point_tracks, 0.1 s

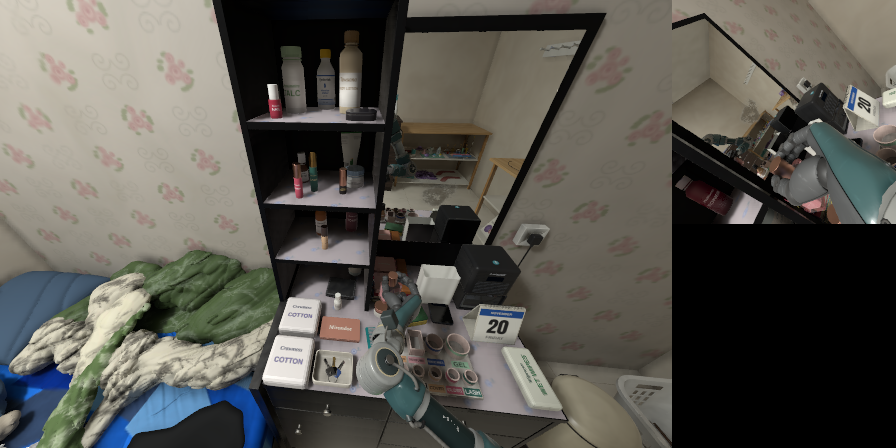R 148 145 586, -18 -50 84, 98 -10 15, 19, tips 15 32 124, 24 64 126, 6 66 124, -10 42 56, -22 42 51. Base. Head -15 34. Camera 977, 0 -83 -56
0: (413.2, 317.8, 0.484)
1: (384.3, 279.3, 0.583)
2: (398.4, 277.3, 0.589)
3: (0.015, 0.032, 0.124)
4: (0.024, 0.064, 0.126)
5: (0.006, 0.066, 0.124)
6: (-0.010, 0.042, 0.056)
7: (-0.022, 0.042, 0.051)
base: (0.000, 0.000, 0.000)
head: (-0.262, 0.593)

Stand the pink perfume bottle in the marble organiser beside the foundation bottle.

0: (438.0, 324.0, 0.491)
1: (400.7, 287.2, 0.584)
2: (408.3, 284.5, 0.591)
3: (0.018, 0.048, 0.119)
4: (0.023, 0.055, 0.123)
5: (0.006, 0.061, 0.123)
